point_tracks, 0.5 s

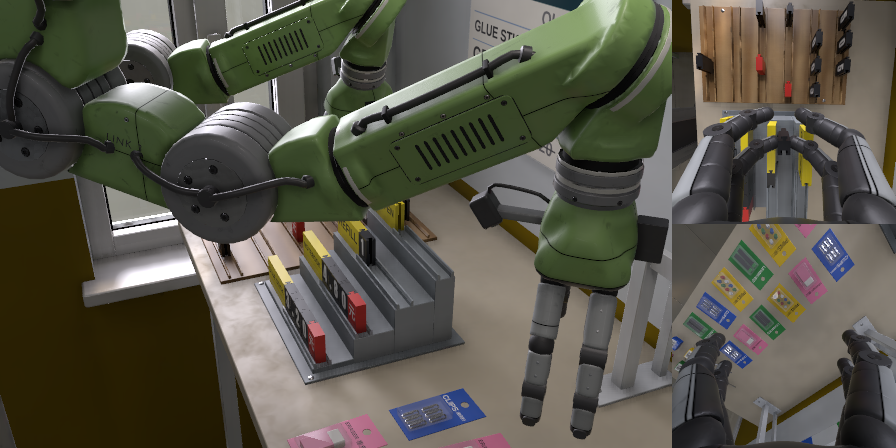R 193 110 598, 2 89 46, 39 -43 81, 126, tips 18 -74 147, 18 74 147, -18 74 147, -18 -74 147. L 24 -86 1063, -7 72 69, 94 -18 29, 22, tips 19 19 147, 18 -19 146, -18 -12 144, -18 13 145. Base. Camera 1429, -2 -89 -46
0: (588.2, 227.2, 0.543)
1: (555.6, 412.0, 0.539)
2: (578.0, 308.6, 0.658)
3: (0.018, -0.074, 0.147)
4: (0.018, 0.074, 0.147)
5: (-0.018, 0.074, 0.147)
6: (-0.018, -0.074, 0.147)
10: (359.1, 96.0, 0.980)
11: (364.6, 162.2, 1.069)
12: (337.7, 166.8, 1.057)
13: (0.019, 0.019, 0.147)
14: (0.018, -0.019, 0.146)
15: (-0.018, -0.012, 0.144)
16: (-0.018, 0.013, 0.145)
base: (0.000, 0.000, 0.000)

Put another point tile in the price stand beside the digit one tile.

0: (588.1, 227.3, 0.543)
1: (555.6, 412.1, 0.539)
2: (578.1, 308.6, 0.658)
10: (378.6, 121.2, 0.890)
11: (382.4, 191.6, 0.978)
12: (353.5, 196.9, 0.966)
13: (0.019, 0.020, 0.147)
14: (0.018, -0.019, 0.147)
15: (-0.018, 0.003, 0.137)
16: (-0.018, -0.003, 0.138)
